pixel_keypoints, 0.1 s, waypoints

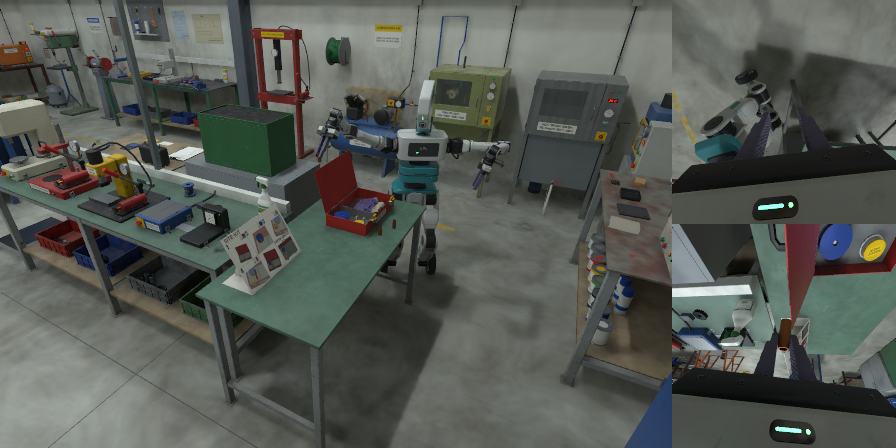R -101 -400 2290, -38 92 2, 75 32 -58, 21. L 906 -247 2562, -29 80 53, -20 49 -85, 50. Base. Camera 1219, 0 -87 -50

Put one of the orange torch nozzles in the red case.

R501375490490401496491404500 L645418500637445500636439500 B500500500
